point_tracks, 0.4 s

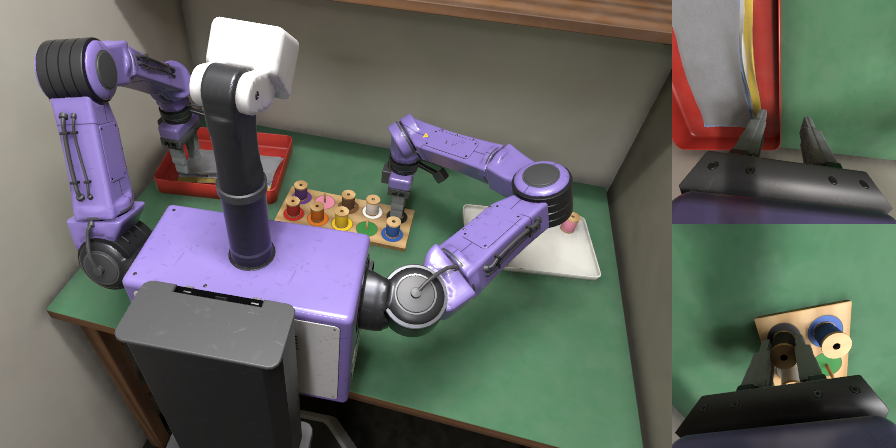R 151 -41 1245, -2 71 71, -27 68 -68, 32. L -355 -152 1230, -1 71 71, -31 67 -67, 48. Base. Camera 1699, 2 -70 -71
0: (402.5, 167.3, 1.161)
1: (399.1, 199.1, 1.263)
2: (395.2, 213.0, 1.228)
10: (176.8, 117.2, 1.145)
11: (180.0, 168.2, 1.207)
12: (194.1, 151.5, 1.253)
base: (0.000, 0.000, 0.000)

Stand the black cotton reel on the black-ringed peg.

0: (402.1, 169.4, 1.165)
1: (398.4, 202.2, 1.264)
2: (395.2, 213.5, 1.235)
